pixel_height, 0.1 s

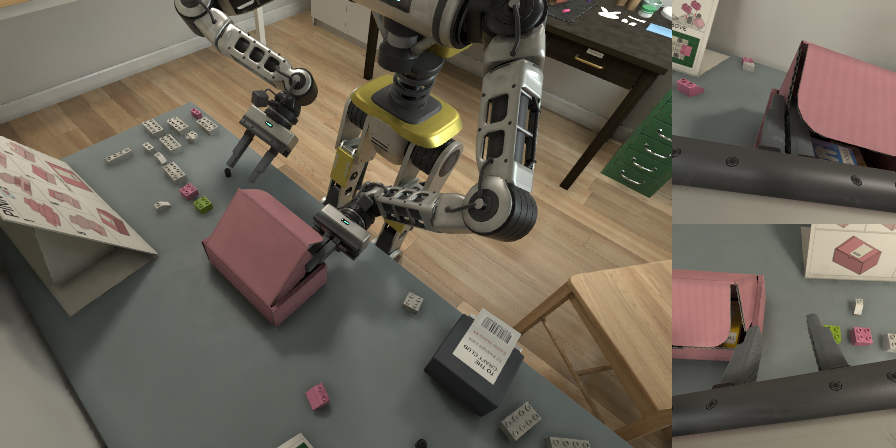R -169 549 568, -56 57 -60, -81 -24 53, 46. L -23 596 373, -64 3 -76, -76 -7 64, 2. Base. Camera 699, 4 79 62, 100 -5 0

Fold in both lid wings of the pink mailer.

R240166159515491498503 L307262101501500500498 B500500500
